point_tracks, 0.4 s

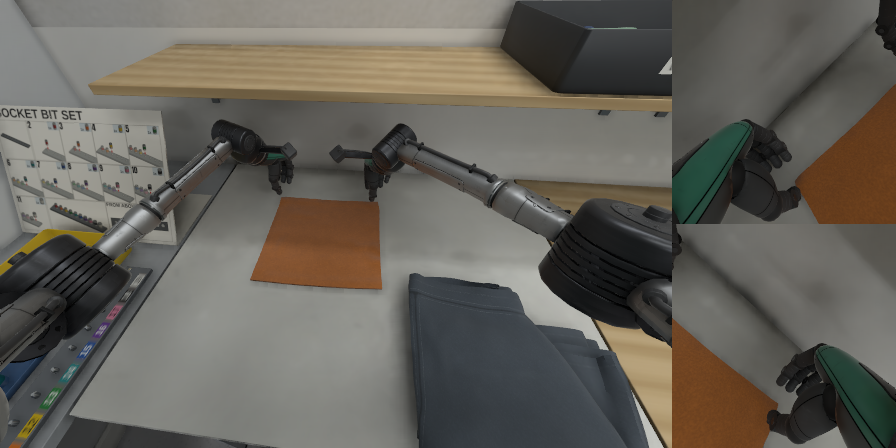R 90 -86 700, 1 67 74, -1 -74 67, 31, tips 15 24 124, 21 70 125, 4 70 125, -13 71 122, -27 73 109. L -140 -105 719, 3 67 74, -30 71 -63, 31, tips 15 -24 124, 21 -70 125, 4 -70 125, -13 -70 122, -28 -72 109. Base. Head 8 38. Camera 1296, -2 -70 -71
0: (374.4, 149.3, 0.611)
1: (371.0, 196.3, 0.683)
2: (369.1, 183.4, 0.717)
3: (0.015, 0.024, 0.124)
4: (0.021, 0.070, 0.125)
5: (0.004, 0.070, 0.125)
6: (-0.013, 0.071, 0.122)
7: (-0.027, 0.073, 0.109)
10: (273.0, 143.4, 0.630)
11: (277.9, 189.7, 0.703)
12: (286.1, 177.6, 0.735)
13: (0.015, -0.024, 0.124)
14: (0.021, -0.070, 0.125)
15: (0.004, -0.070, 0.125)
16: (-0.013, -0.070, 0.122)
17: (-0.028, -0.072, 0.109)
base: (0.000, 0.000, 0.000)
head: (0.139, 0.664)

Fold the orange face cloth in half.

0: (372.8, 155.3, 0.628)
1: (369.6, 201.2, 0.698)
2: (368.2, 188.7, 0.733)
4: (0.021, 0.069, 0.125)
10: (277.7, 149.8, 0.648)
11: (281.5, 195.0, 0.718)
12: (288.6, 183.2, 0.752)
13: (0.015, -0.023, 0.124)
head: (0.139, 0.662)
